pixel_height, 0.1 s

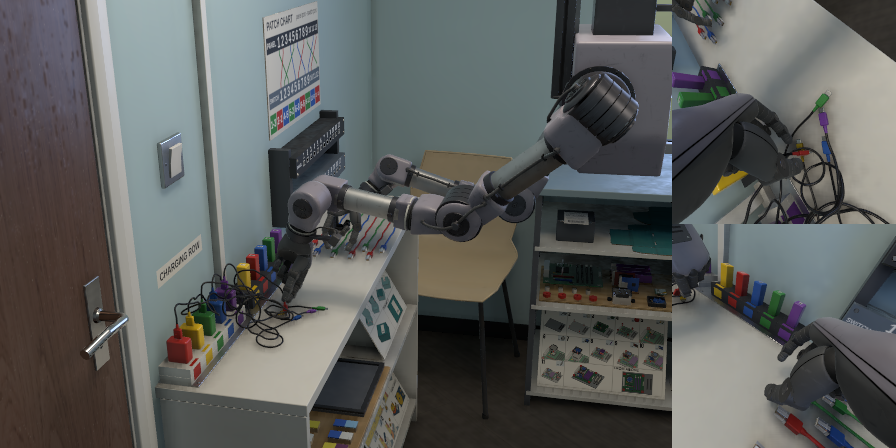R -9 739 1903, -14 94 -31, -99 -15 -1, 16, tips 21 25 125, 23 78 125, 5 34 76, -11 33 67, -26 33 61. L -130 744 1622, -43 81 -39, -10 -48 -87, 7, tips 21 -28 125, 22 -66 126, 5 -34 76, -11 -33 67, -26 -33 61. Base. Camera 785, -1 34 94, 100 3 0

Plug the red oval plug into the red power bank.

R339244046500500500501t500501500i500500500m500500500r500500500l500500500 L282299032500500500501t500500500i500500500m500500500r500500500l500500500
